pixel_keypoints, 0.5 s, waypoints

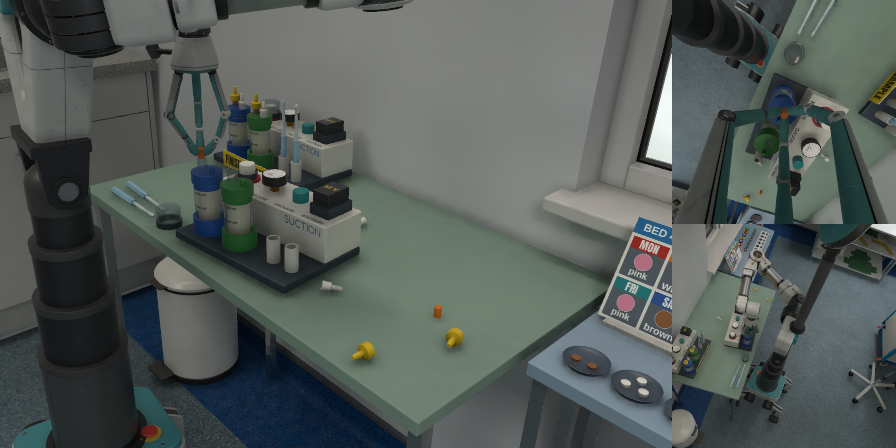R -248 -139 1208, -3 90 43, 75 -27 60, 8, tips 0 -10 199, 9 5 200, -9 5 199. Base. Camera 1394, 3 -90 -44

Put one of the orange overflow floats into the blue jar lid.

R360293502360391504369388500t500506498i491495496m508496497 B500500500
